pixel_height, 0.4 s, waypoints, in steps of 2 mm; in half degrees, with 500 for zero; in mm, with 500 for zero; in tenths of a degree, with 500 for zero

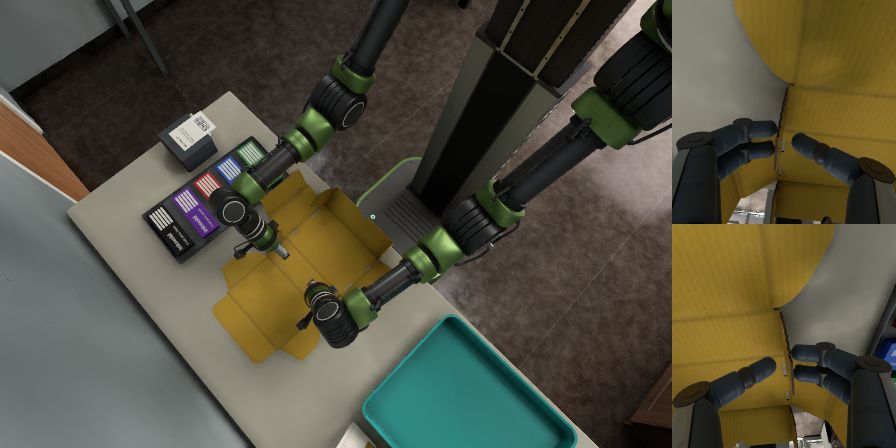R -148 1095 329, 12 98 17, -69 -3 72, 15, tips 0 -16 130, 12 16 131, -12 16 131. L 5 1095 167, 17 98 12, -68 3 73, 14, tips 0 16 129, 12 -15 131, -12 -16 131. Base. Camera 1943, 2 94 33, 100 -2 0

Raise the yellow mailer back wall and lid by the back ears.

R274240424500500500485t500508500i500492500m500492500 L330301424500500500486t500492500i500508500m500508500 B500500500
